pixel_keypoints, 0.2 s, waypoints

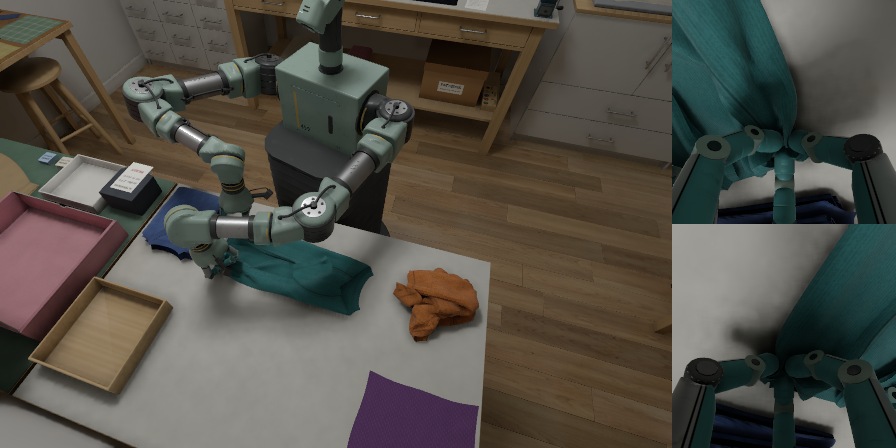R -282 9 1039, -5 71 70, -29 66 -69, 7, tips 0 -14 142, 9 5 140, -9 5 141. L -315 109 966, 5 44 90, -29 86 -41, 6, tips 0 13 142, 10 -5 141, -9 -4 141. Base. Camera 863, 0 -59 -81

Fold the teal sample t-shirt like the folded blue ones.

R399457501407501498404507504t500502501i498500501m502499501 L370532500386561502388552498t500500502i498500502m501500501 B500500500
